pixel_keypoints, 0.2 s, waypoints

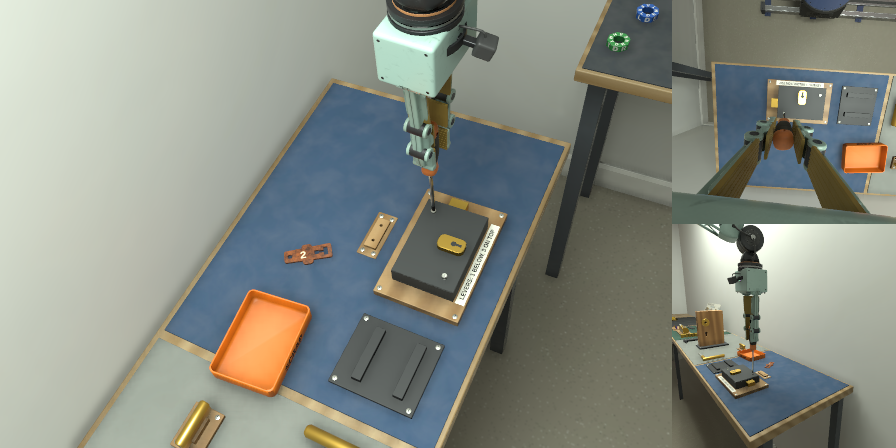R 138 -115 1009, 14 56 82, -52 74 -42, 32. Camera 990, -13 -56 -82

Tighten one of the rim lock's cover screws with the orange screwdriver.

R591292502599376493588387510
